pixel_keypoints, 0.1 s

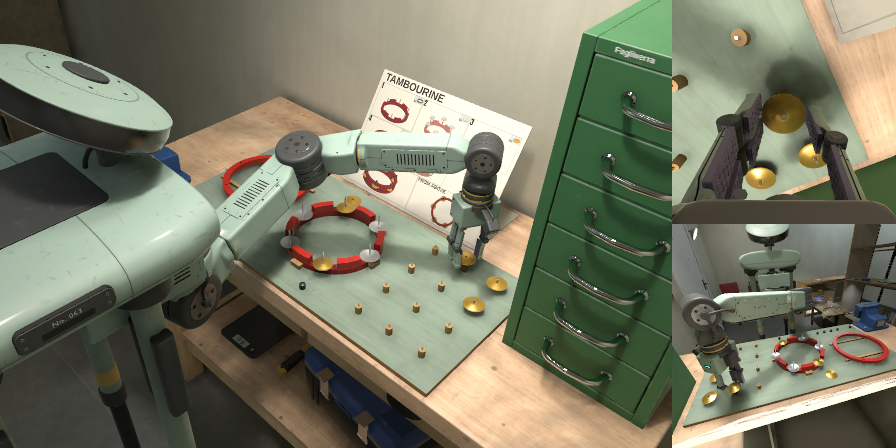R 280 63 1336, -1 79 62, 96 -16 22, 43. Base. Camera 929, 1 -79 -62

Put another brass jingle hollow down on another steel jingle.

R631457495610529495635523494
